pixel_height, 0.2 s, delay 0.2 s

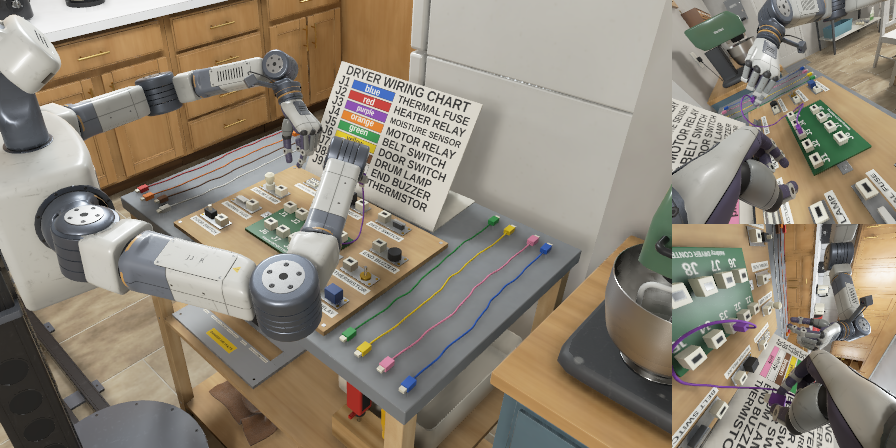R 37 640 1102, 55 64 54, -70 0 71, 5, tips 16 30 125, 16 57 126, 6 44 66, -10 42 58, -22 41 52. L -108 670 1233, -17 97 -20, -71 2 71, 10, tips 15 -29 125, 15 -65 125, 7 -43 74, -10 -40 66, -22 -40 59. Base. Camera 789, -1 57 82, 100 2 0

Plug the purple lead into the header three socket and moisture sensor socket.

R335156146500500500495t500507499i501493498m500500500r500501500l501501500 L277140122498501505499t500501500i500500500m500499499r500500500l500500500 B500500500
